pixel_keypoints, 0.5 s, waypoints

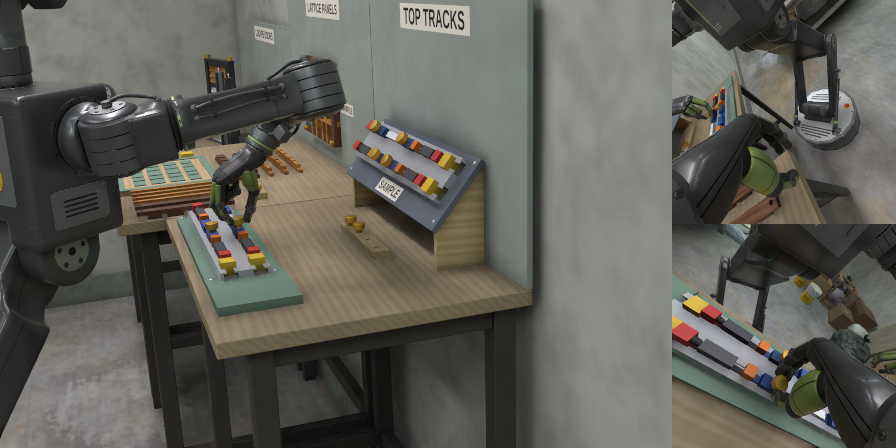R -191 -13 1693, 6 96 27, -96 13 -23, 17, tips 15 30 124, 23 63 125, 7 62 125, -10 42 56, -22 42 51. L -528 -70 1968, 6 96 28, -20 -26 94, 30, tips 15 -24 124, 24 -69 125, 6 -70 125, -10 -40 66, -21 -39 60. Base. Camera 516, -6 -96 -28

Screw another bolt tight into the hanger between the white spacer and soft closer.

R396399499410490491392487508t500498500i500502500m499502500r500500500l500500500 L260375500t500500500i500500500m500500500r500500500l500500500 B500500500
